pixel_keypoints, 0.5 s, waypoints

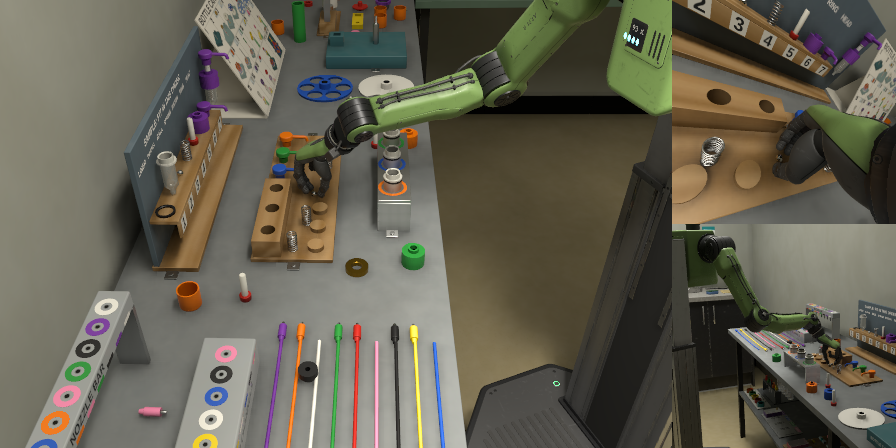R -46 -75 1429, 3 78 62, -81 -35 48, 19, tips 15 30 124, 23 64 125, 7 64 125, -10 40 66. Base. Camera 857, -3 -78 -62

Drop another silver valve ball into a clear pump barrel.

R475378502484452503472445500t500504500i500496500m500495500r500500500 B500500500
